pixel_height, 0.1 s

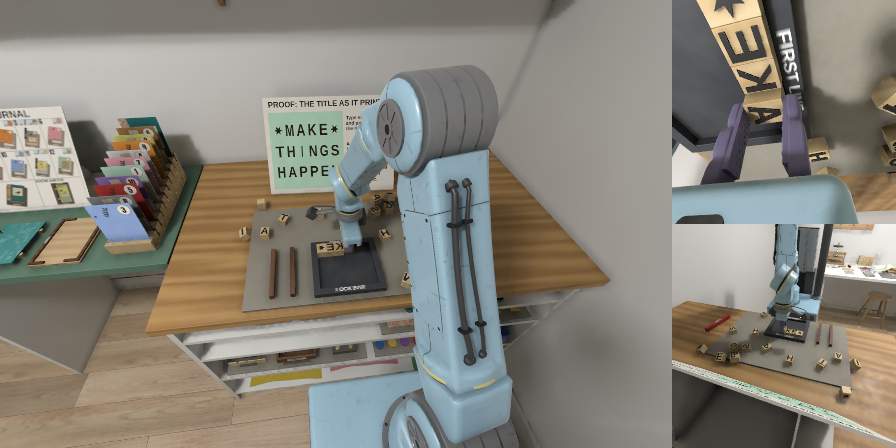R 31 570 490, 1 100 0, -12 0 99, 29. Camera 621, 0 72 69, 100 0 0

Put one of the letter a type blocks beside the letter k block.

R345238043500500500471
